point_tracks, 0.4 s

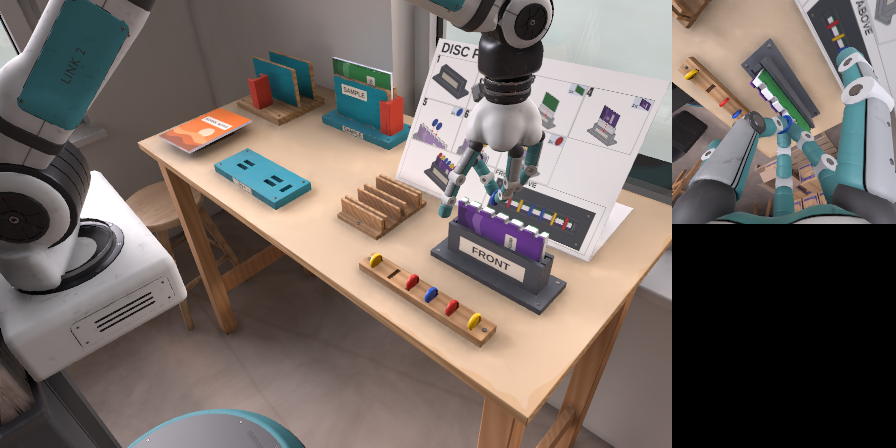R 245 -51 735, 12 80 59, 67 37 -65, 2, tips 0 -7 145, 90 -29 145, 6 8 147, -6 8 147, -90 -29 145. Camera 1395, -10 -78 -61
0: (503.7, 115.2, 0.664)
1: (490.7, 186.7, 0.742)
2: (503.7, 191.5, 0.727)
3: (0.000, -0.007, 0.145)
4: (0.090, -0.029, 0.145)
5: (0.006, 0.008, 0.147)
6: (-0.006, 0.008, 0.147)
7: (-0.090, -0.029, 0.145)

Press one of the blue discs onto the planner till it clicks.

0: (497.0, 129.5, 0.683)
1: (486.3, 198.3, 0.760)
2: (503.7, 204.3, 0.739)
3: (0.000, 0.012, 0.131)
4: (0.090, -0.030, 0.145)
5: (-0.008, -0.011, 0.131)
6: (0.008, -0.011, 0.131)
7: (-0.089, -0.029, 0.145)
